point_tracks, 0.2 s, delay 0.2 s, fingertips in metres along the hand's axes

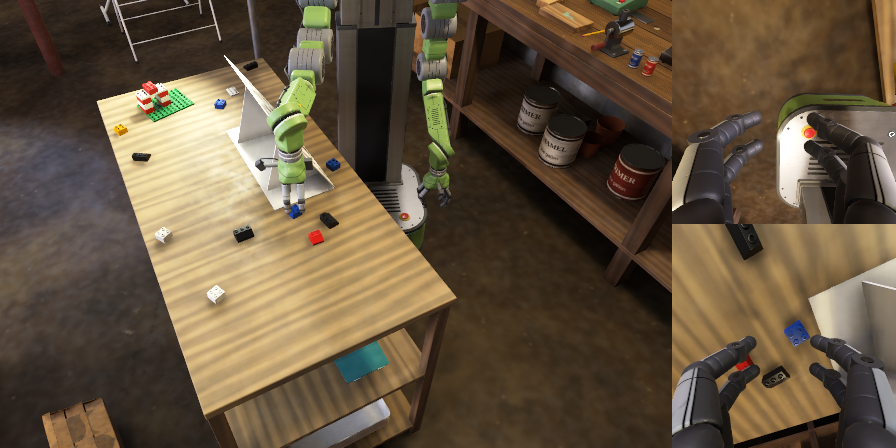R -110 -68 1412, 1 68 74, -7 -73 67, 60, tips 19 -38 147, 18 38 147, -18 38 147, -18 -38 146. L 372 -87 2021, 2 68 73, -100 5 -2, 49, tips 18 33 146, 18 -33 146, -18 -33 146, -18 33 146. Base. Camera 1865, -2 -68 -73
0: (290.6, 163.6, 1.324)
1: (294.3, 208.2, 1.385)
2: (293.6, 187.3, 1.439)
3 thumb: (0.019, -0.038, 0.147)
4 index: (0.018, 0.038, 0.147)
5 middle: (-0.018, 0.038, 0.147)
6 ring: (-0.018, -0.038, 0.146)
10: (435.5, 177.1, 1.933)
11: (422.7, 200.8, 2.021)
12: (440.7, 200.0, 2.022)
13 thumb: (0.018, 0.033, 0.146)
14 index: (0.018, -0.033, 0.146)
15 middle: (-0.018, -0.033, 0.146)
16 ring: (-0.018, 0.033, 0.146)
base: (0.000, 0.000, 0.000)

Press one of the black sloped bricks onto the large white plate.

0: (328.9, 171.9, 1.345)
1: (338.3, 213.7, 1.410)
2: (322.0, 196.7, 1.456)
4 index: (0.018, 0.038, 0.146)
6 ring: (-0.018, -0.039, 0.146)
10: (435.6, 177.0, 1.934)
11: (422.7, 200.7, 2.021)
12: (440.8, 199.9, 2.022)
